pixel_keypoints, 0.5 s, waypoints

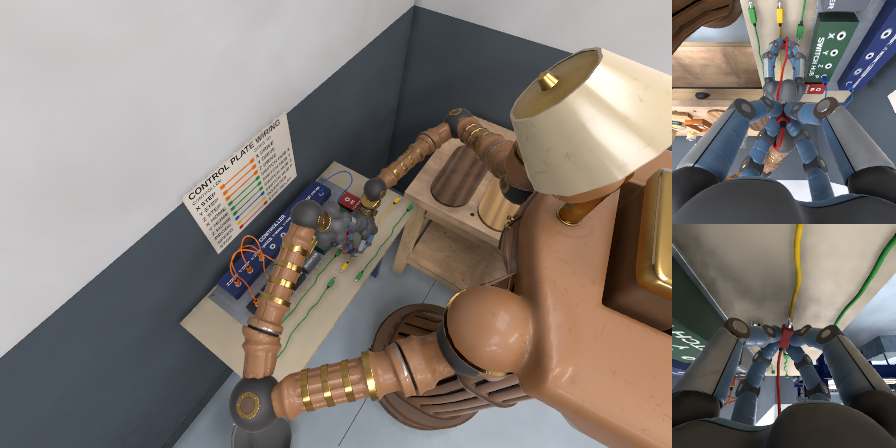R 62 106 1334, -28 81 51, 22 57 -79, 13, tips 0 -16 176, 13 9 175, 0 17 175, -13 -8 174. L 15 14 1079, 30 12 95, -93 28 26, 9, tips 0 14 177, 15 0 179, 0 -15 178, -14 0 178. Base. Camera 1221, -1 -54 -84

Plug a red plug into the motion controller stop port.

R524502500512533504515544497t500497501i502500500m500501500r497500500 L492498500501506499507504501t500479486i468500477m499530479r531500478 B500500500
